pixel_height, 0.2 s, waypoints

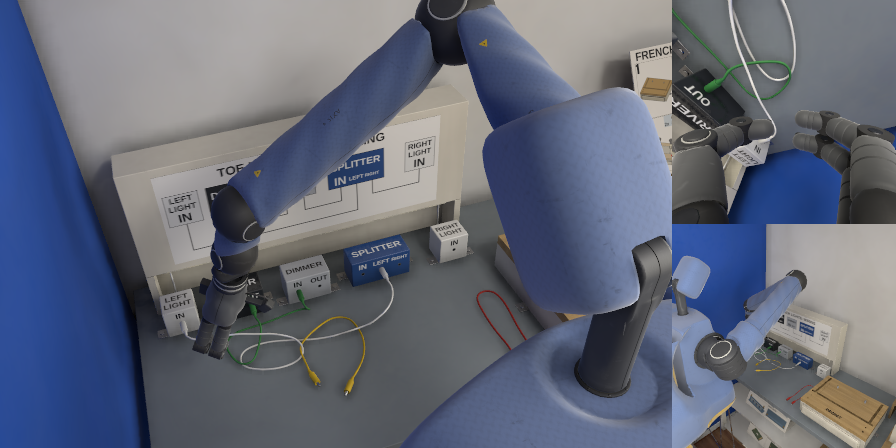R -279 939 840, -28 94 17, -26 10 -96, 23, tips 0 -23 159, 15 22 160, -15 22 160. Base. Camera 1030, -4 63 78, 100 6 0

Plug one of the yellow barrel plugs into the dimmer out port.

R248337091530410485501t500500501i500501500m500501500 B500500499
